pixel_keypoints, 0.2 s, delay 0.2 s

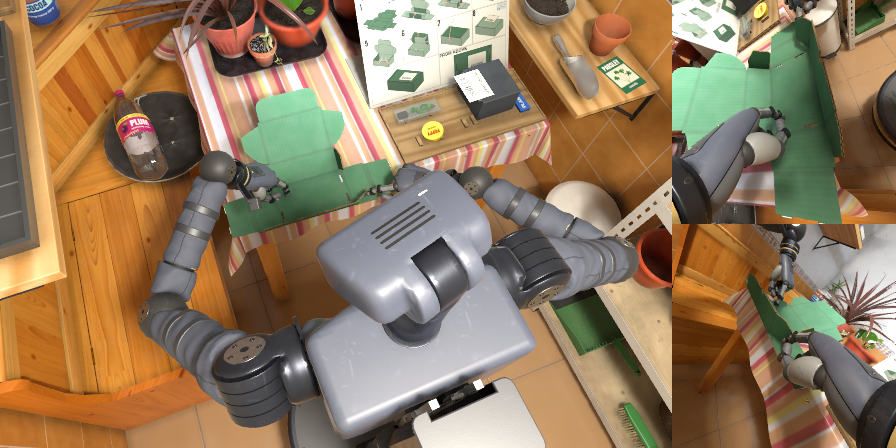R 140 -63 1266, -37 29 88, -88 -41 -23, 0, tips 33 78 95, 29 109 122, 5 41 64, -9 37 59, -22 37 55. L -178 -54 1243, -13 52 84, -75 50 -43, 0, tips 33 -78 94, 28 -109 121, 6 -40 64, -10 -38 59, -22 -37 55. Base. Camera 1880, 0 -43 -90

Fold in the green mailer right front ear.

R558396504547435504537433503i499502499m500500500r500500500l501500501 L428424509422473506429467507t500501500i499507503m500500500r500500500l500500501 B500500500
